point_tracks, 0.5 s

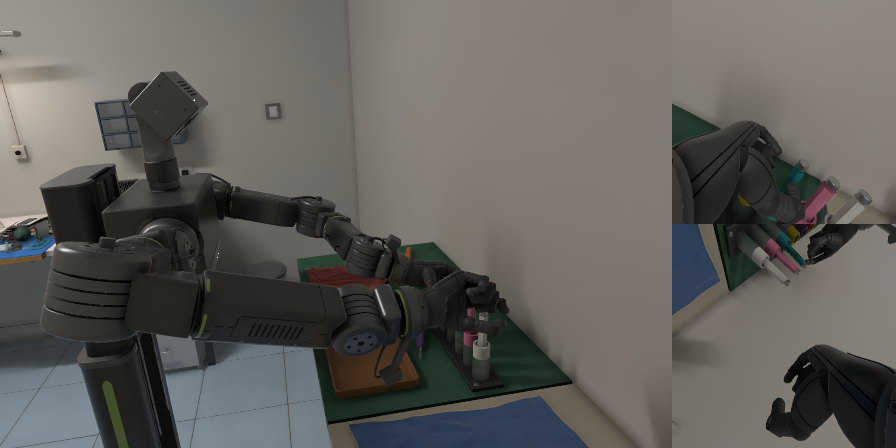R 223 120 600, 91 11 -40, 42 -34 84, 13, tips 14 22 91, 14 57 92, 6 37 63, -8 34 55, -18 33 50. L 242 136 904, 62 59 -53, -75 25 -61, 25, tips 13 -14 91, 13 -65 92, 5 -37 62, -8 -34 55, -18 -33 50. Base. Camera 564, -7 -94 -32
0: (417.1, 299.2, 0.649)
1: (507.0, 322.6, 0.586)
2: (509.6, 309.8, 0.614)
3: (0.014, 0.022, 0.091)
4: (0.014, 0.057, 0.092)
5: (0.006, 0.037, 0.063)
6: (-0.008, 0.034, 0.055)
7: (-0.018, 0.033, 0.050)
10: (415.9, 254.9, 0.967)
11: (452.8, 297.4, 0.890)
12: (466.5, 289.5, 0.917)
13: (0.013, -0.014, 0.091)
14: (0.013, -0.065, 0.092)
15: (0.005, -0.037, 0.062)
16: (-0.008, -0.034, 0.055)
17: (-0.018, -0.033, 0.050)
base: (0.000, 0.000, 0.000)

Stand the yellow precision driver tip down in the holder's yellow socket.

0: (416.8, 298.7, 0.649)
1: (506.6, 321.9, 0.587)
2: (509.3, 309.2, 0.614)
3: (0.014, 0.021, 0.091)
5: (0.006, 0.037, 0.062)
7: (-0.018, 0.033, 0.049)
10: (414.3, 215.2, 1.024)
11: (431.3, 268.5, 0.992)
12: (447.5, 261.0, 1.010)
13: (0.013, -0.013, 0.091)
14: (0.013, -0.066, 0.091)
15: (0.005, -0.036, 0.062)
16: (-0.008, -0.033, 0.055)
